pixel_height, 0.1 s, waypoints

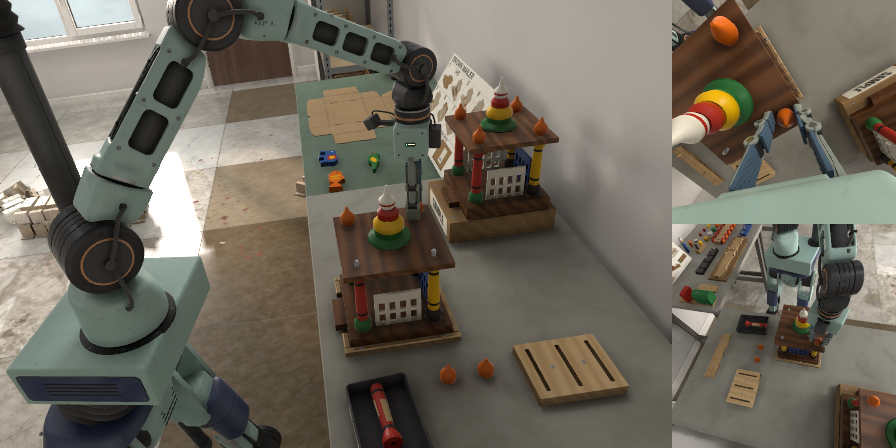R 102 553 878, 0 100 0, 21 0 98, 36. Base. Camera 765, -6 55 83, 99 10 0

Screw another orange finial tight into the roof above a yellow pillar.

R414202212500389500501 B500500500
